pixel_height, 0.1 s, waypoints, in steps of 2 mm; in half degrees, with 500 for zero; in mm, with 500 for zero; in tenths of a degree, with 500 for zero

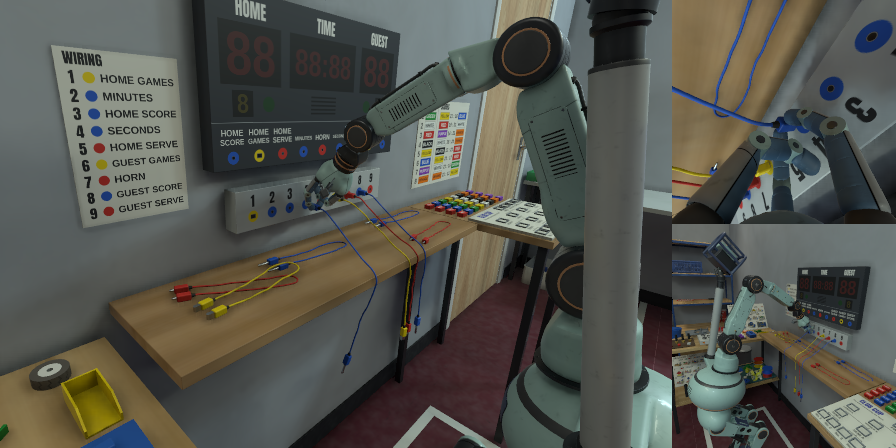R -39 273 965, -42 81 41, -59 -59 55, 20, tips 0 28 103, 13 1 145, -13 3 145. Base. Camera 1262, 1 32 95, 100 -5 0

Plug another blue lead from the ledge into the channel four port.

R313203496500500500485t500500500i489500496m511500496 B500500500
